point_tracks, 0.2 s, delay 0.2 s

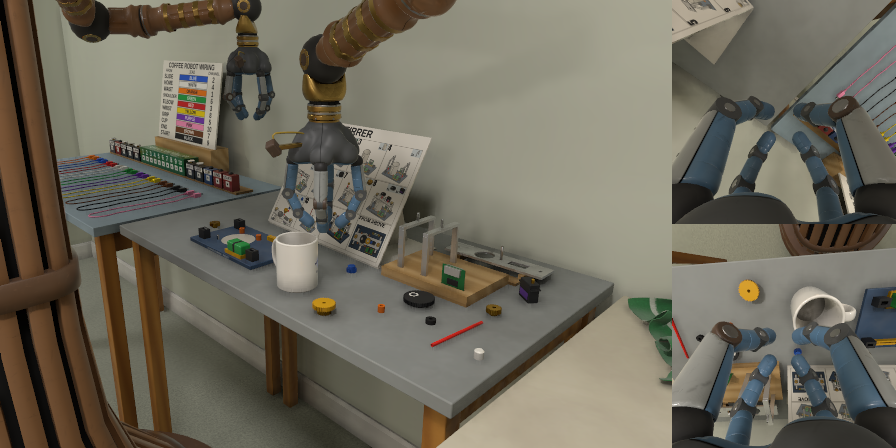R -21 -11 1013, 0 95 32, 9 -31 95, 38, tips 0 -28 179, 28 0 179, 0 29 179, -28 0 179. L -243 -316 1558, -1 95 31, -76 20 -62, 42, tips 0 31 179, 31 0 179, 0 -31 179, -31 0 179. Base. Camera 452, 1 -95 -31
0: (323.4, 153.2, 0.975)
1: (321.9, 222.1, 0.985)
2: (325.2, 212.7, 1.040)
3: (0.000, -0.028, 0.179)
4: (0.028, 0.000, 0.179)
5: (0.000, 0.029, 0.179)
6: (-0.028, 0.000, 0.179)
10: (248.0, 68.3, 1.520)
11: (240.4, 112.9, 1.538)
12: (259.0, 111.3, 1.577)
13: (0.000, 0.031, 0.179)
14: (0.031, 0.000, 0.179)
15: (0.000, -0.031, 0.179)
16: (-0.031, 0.000, 0.179)
base: (0.000, 0.000, 0.000)

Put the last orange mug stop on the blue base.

0: (367.7, 165.4, 0.918)
1: (365.7, 238.4, 0.928)
2: (366.8, 227.6, 0.983)
6: (-0.029, 0.000, 0.179)
10: (248.0, 68.3, 1.520)
11: (240.4, 112.8, 1.538)
12: (259.0, 111.3, 1.577)
14: (0.031, 0.000, 0.178)
15: (0.000, -0.031, 0.178)
16: (-0.031, 0.000, 0.178)
